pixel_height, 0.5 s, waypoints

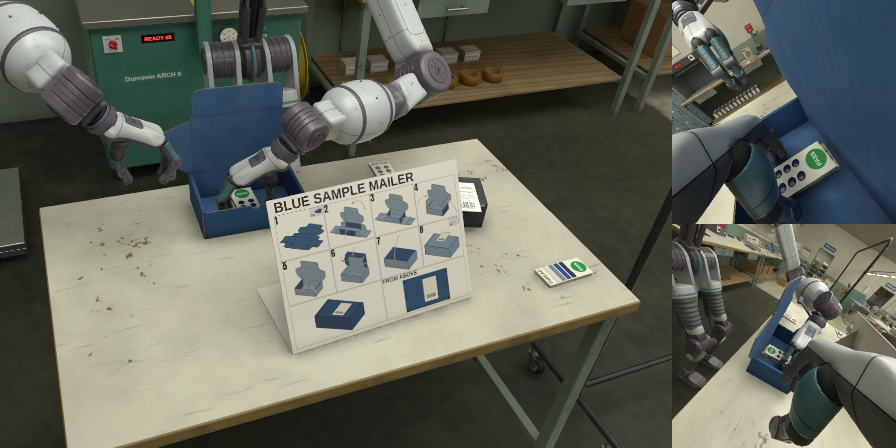R -341 858 1199, -3 100 6, 94 0 35, 51, tips 21 23 153, 30 94 154, 6 94 154. L -128 986 1278, -2 100 5, 94 1 35, 70, tips 22 -12 153, 30 -101 155, 6 -104 154. Base. Camera 1019, 5 62 78, 100 -8 0

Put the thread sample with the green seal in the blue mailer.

R144173162501500500499t500500500i500499500m500500500 L248187085500500500504t500501500i500496500m500498500 B500500500
